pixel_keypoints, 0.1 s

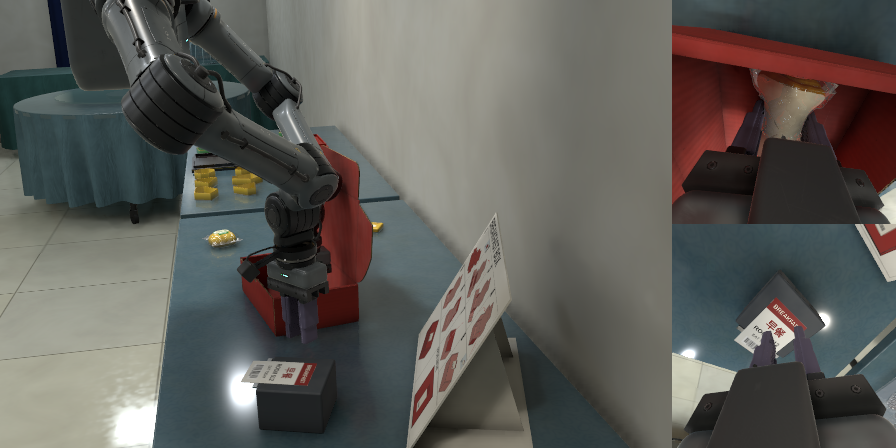R -57 177 1277, 6 95 31, 71 18 -68, 26. L -58 175 1695, 4 95 30, -94 14 -31, 48. Base. Camera 1479, -4 -95 -30

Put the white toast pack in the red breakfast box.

R459557500 L470541500449625497496613504 B500500500
